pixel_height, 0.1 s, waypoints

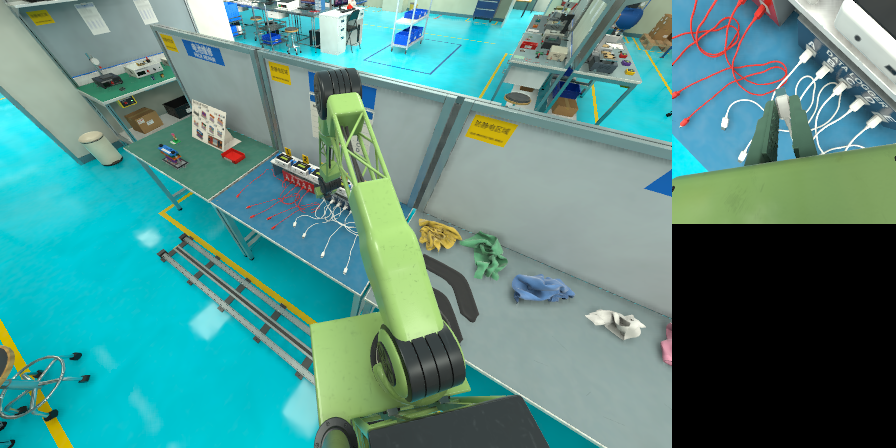R -81 936 934, -21 87 45, 92 1 40, 16. Base. Head -10 52. Camera 1088, 0 79 62, 100 0 0

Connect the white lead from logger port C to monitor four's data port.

R325193162500539499484 B500500500 E499500
